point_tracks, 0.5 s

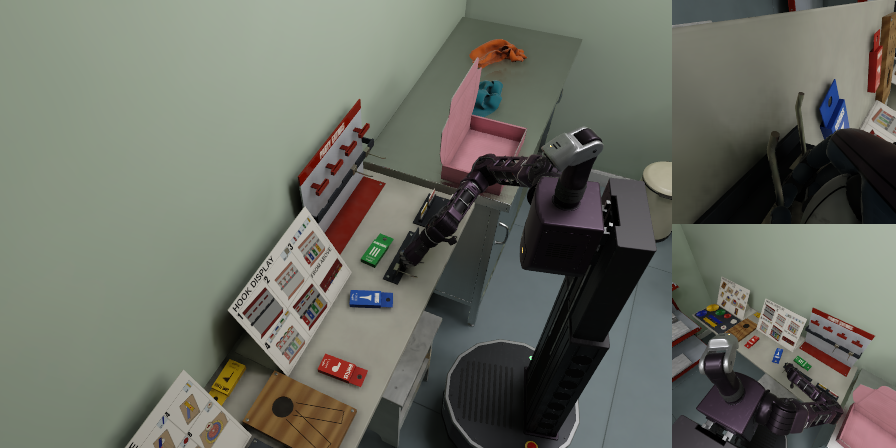R 229 112 1872, -46 13 88, -43 83 -35, 0, tips 15 33 90, 16 46 92, 5 37 56, -8 34 50, -18 34 45. Base. Camera 1527, -6 -66 -75
0: (425.0, 253.5, 1.767)
1: (404.7, 254.0, 1.876)
2: (402.4, 259.0, 1.869)
3: (0.015, 0.033, 0.090)
4: (0.016, 0.046, 0.092)
5: (0.005, 0.037, 0.056)
6: (-0.008, 0.034, 0.050)
7: (-0.018, 0.034, 0.045)
base: (0.000, 0.000, 0.000)

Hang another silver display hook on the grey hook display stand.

0: (424.1, 245.4, 1.744)
1: (403.6, 246.3, 1.853)
2: (401.2, 251.4, 1.846)
3: (0.015, 0.035, 0.089)
4: (0.016, 0.043, 0.090)
6: (-0.008, 0.035, 0.050)
7: (-0.018, 0.035, 0.044)
